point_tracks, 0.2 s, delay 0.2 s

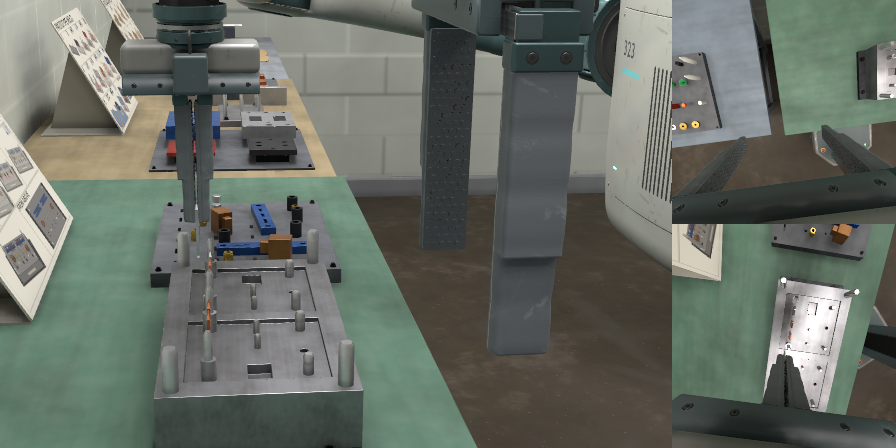R -140 -16 977, -1 95 30, 99 -3 11, 2. L 68 22 471, -1 96 29, -12 -29 95, 128. Base. Camera 435, 1 -96 -29
0: (191.5, 88.1, 0.941)
1: (184.9, 207.3, 0.976)
2: (207.0, 206.7, 0.978)
10: (489.0, 15.2, 0.436)
11: (440.2, 223.0, 0.541)
12: (521.1, 327.9, 0.401)
base: (0.000, 0.000, 0.000)

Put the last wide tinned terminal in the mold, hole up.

0: (199.6, 120.7, 0.843)
1: (192.4, 252.0, 0.878)
2: (214.7, 251.5, 0.880)
10: (489.2, 15.2, 0.436)
11: (440.4, 223.1, 0.541)
12: (521.3, 327.9, 0.401)
